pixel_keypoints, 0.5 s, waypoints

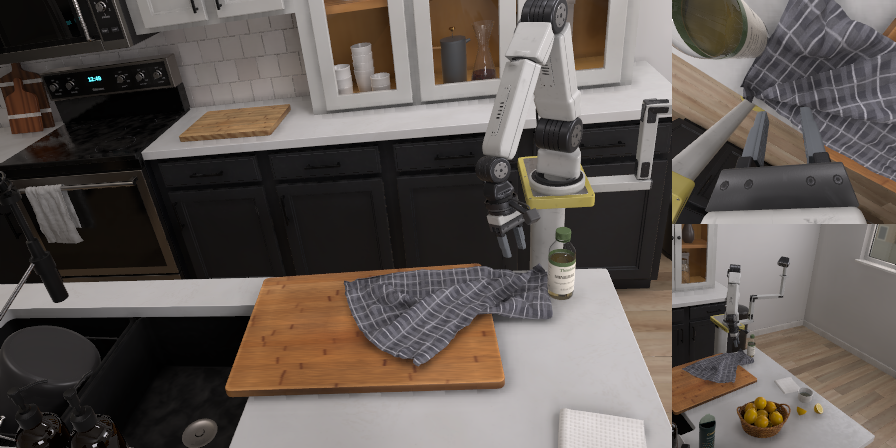R 398 53 1241, 33 90 29, -84 42 -34, 34. Camera 819, -16 -86 -49

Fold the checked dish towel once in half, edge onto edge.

R645459449664538437636542463
